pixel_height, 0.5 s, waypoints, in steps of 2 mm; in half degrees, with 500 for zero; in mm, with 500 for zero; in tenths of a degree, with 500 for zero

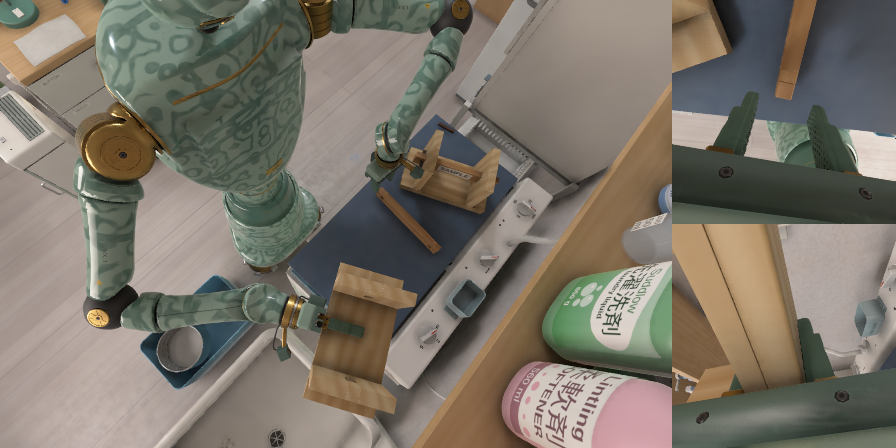R 94 691 -19, 96 0 -27, 0 100 0, 26. L 198 846 387, 10 99 -9, -75 1 -66, 46. Base. Camera 1776, 7 95 29, 100 -7 0

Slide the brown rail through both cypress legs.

R356330543500500500490 L380192435500499500500 B500500500
